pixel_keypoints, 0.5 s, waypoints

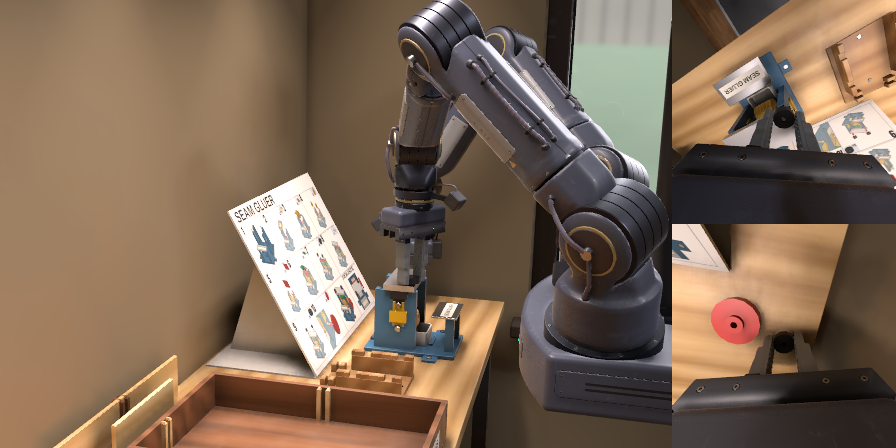R 170 142 1898, -2 98 22, 4 -21 98, 26. L 128 88 1557, -2 98 21, -76 12 -63, 27. Base. Camera 552, 2 -98 -21

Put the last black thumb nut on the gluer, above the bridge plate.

R582517500581603507579599494 L576474499561581497587572501 B500500500
